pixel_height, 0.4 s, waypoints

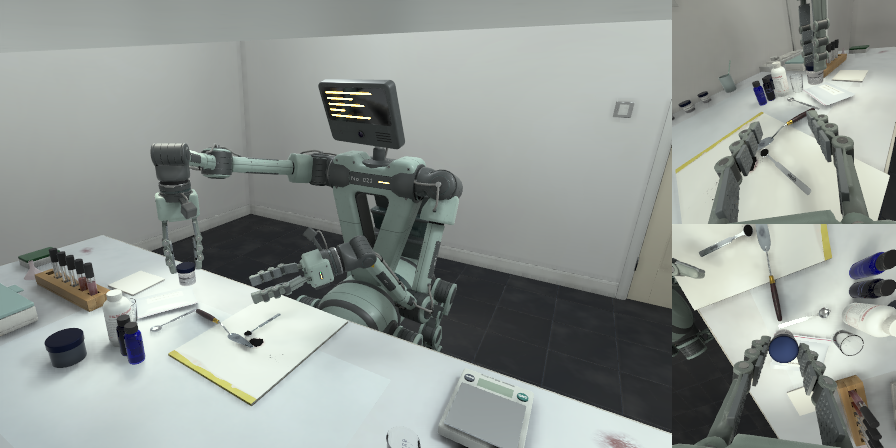R -337 391 825, 1 100 0, -91 1 -42, 41. L -164 430 782, -94 26 -23, -24 0 97, 66. Camera 519, 0 34 94, 100 -1 0

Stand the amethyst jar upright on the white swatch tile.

R146250117500500501487 L258286091
